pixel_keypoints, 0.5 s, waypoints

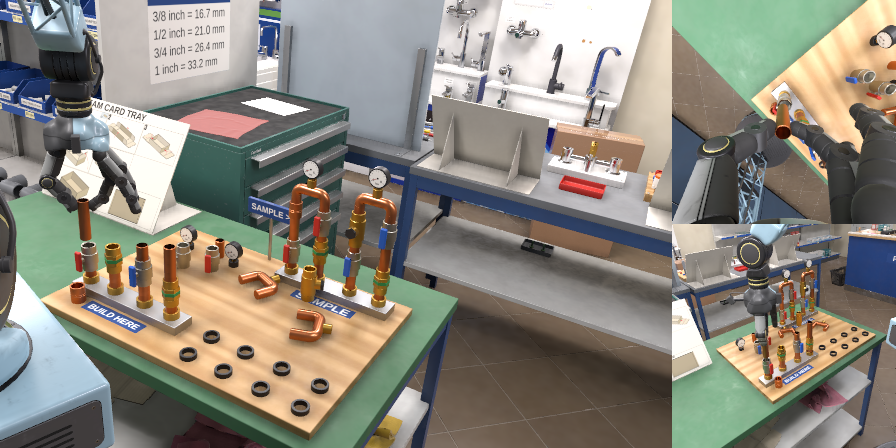R -495 -45 1157, -10 90 43, 94 -6 34, 15, tips 0 -21 174, 30 94 176, 0 17 176, -30 95 176. Base. Camera 718, 9 -90 -42

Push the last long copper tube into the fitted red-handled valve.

R245386504245472507256472502t500525489i500500500m500463479r500500499 B500500500
